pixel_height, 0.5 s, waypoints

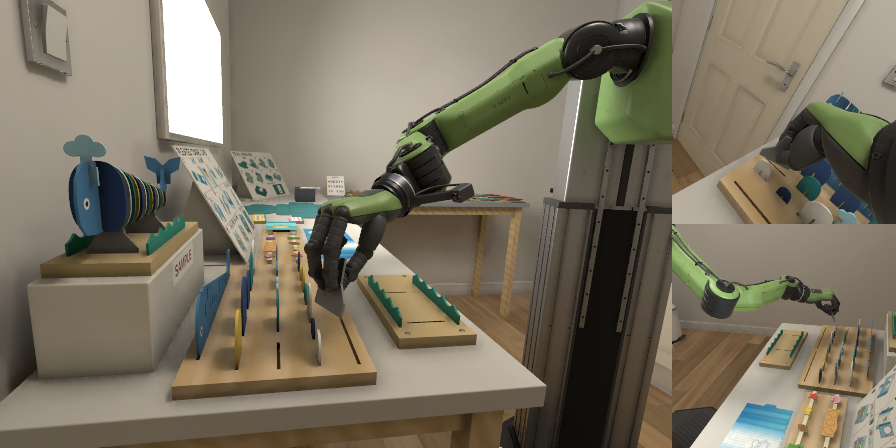R 4 147 414, -28 90 -34, -76 -42 -50, 0, tips 15 42 124, 21 56 125, 4 56 125, -10 40 66. Base. Camera 250, 1 18 98, 100 -3 0

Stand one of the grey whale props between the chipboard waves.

R402291084509433492500t501510496i500495498m500497499r500500500 B500500500
